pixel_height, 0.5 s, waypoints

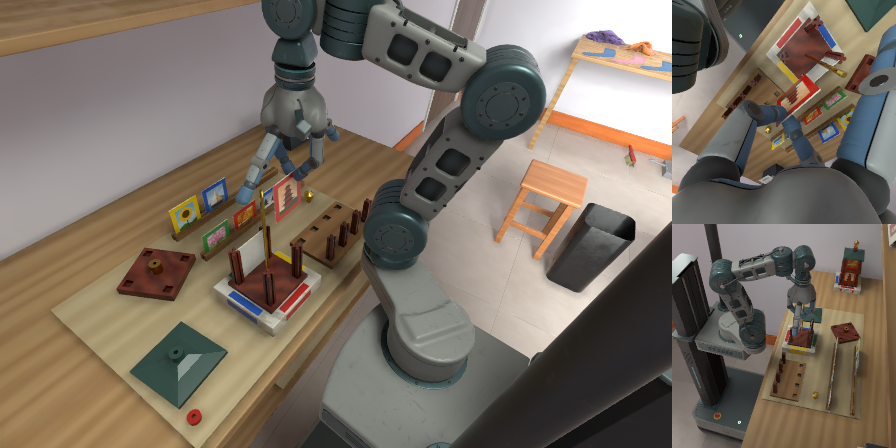R -45 376 533, -1 100 1, -83 -1 55, 0, tips 0 -8 157, 126 0 136, 0 9 157, -124 0 137. Base. Camera 655, 5 68 73, 100 -8 0

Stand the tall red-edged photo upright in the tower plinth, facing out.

R288213241499500499500t500505497i500500500m500493496r499500499 B500500500
